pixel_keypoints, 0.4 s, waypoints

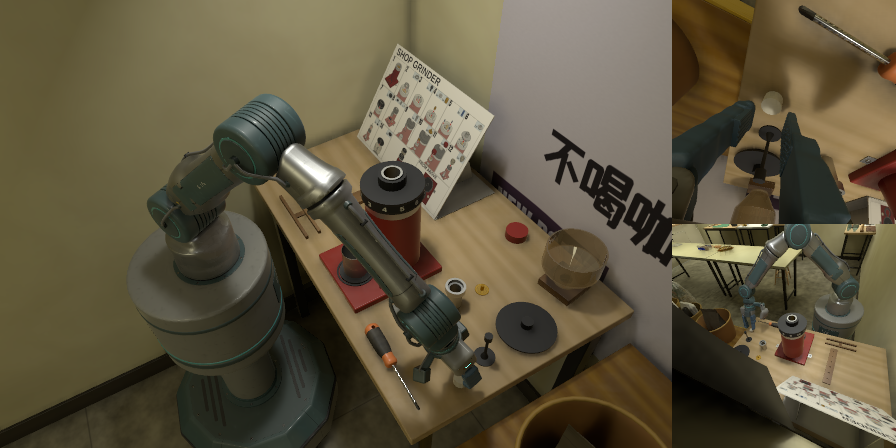R 233 269 1000, 35 50 79, -55 -57 61, 37. Base. Camera 980, -10 -68 -73

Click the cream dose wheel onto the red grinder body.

R609682517630727515610696515 B500500500
